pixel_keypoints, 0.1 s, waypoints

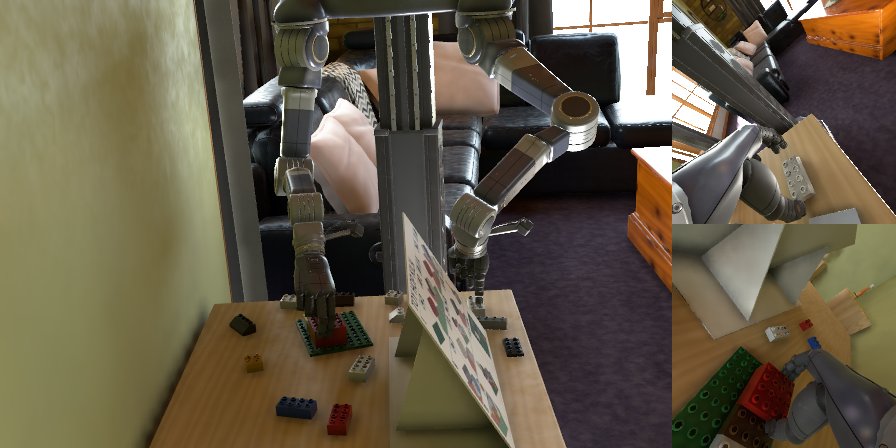R -30 200 1697, -4 96 28, 23 29 -93, 57, tips 14 8 124, 23 80 125, 6 80 125, -10 43 56, -22 42 51. L 294 139 1789, 7 94 33, -5 33 -94, 76, tips 15 -1 124, 24 -92 125, 7 -92 125, -10 -40 66, -22 -39 60. Base. Camera 777, -8 -94 -32

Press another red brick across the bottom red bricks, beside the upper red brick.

R485567501480641498487661505t501499500i500500500m500500500r500500500l500500500 L638525500641619500636591500t500500500i500500500m500501500r500500500l500500499 B500500500
